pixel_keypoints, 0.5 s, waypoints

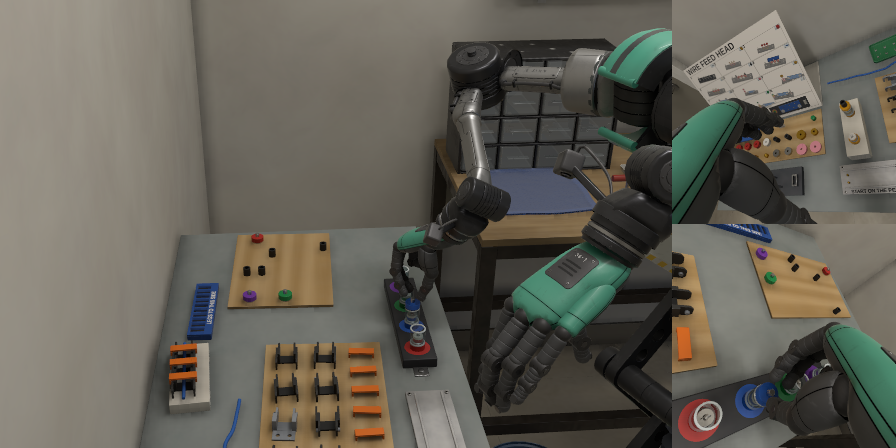R 129 110 1378, -1 89 46, -76 -30 57, 14, tips 15 32 125, 24 61 125, 6 62 125, -10 41 66, -21 39 59. L 197 142 815, 0 88 47, 90 -21 39, 96, tips 15 12 123, 21 -106 124, 4 -106 125, -13 -107 122, -28 -104 102. Base. Camera 827, 0 -89 -47

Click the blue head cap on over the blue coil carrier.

R580508503581606506571600500t501513497i499493499m500492498r500500498l500500498 B500500500
